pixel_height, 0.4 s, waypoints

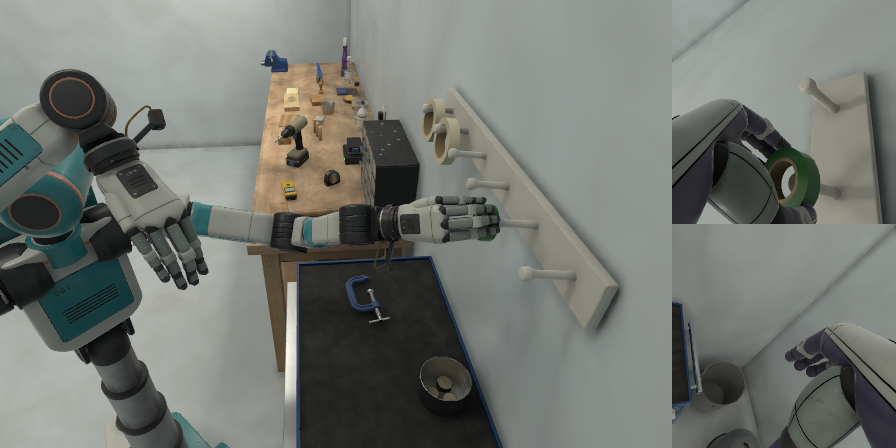R -227 394 458, 0 100 0, 75 0 -66, 93, tips 15 -10 122, 21 103 119, 4 105 123, -13 105 119, -28 101 98. L 242 441 578, 99 0 15, -13 57 81, 54, tips 16 -12 123, 21 -80 123, 4 -82 123, -13 -75 119, -27 -77 107. Camera 988, 0 60 80, 100 1 0

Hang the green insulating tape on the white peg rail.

R174252594 L502226542500500500485t497485497i500509500m500507499r500503499l500499500
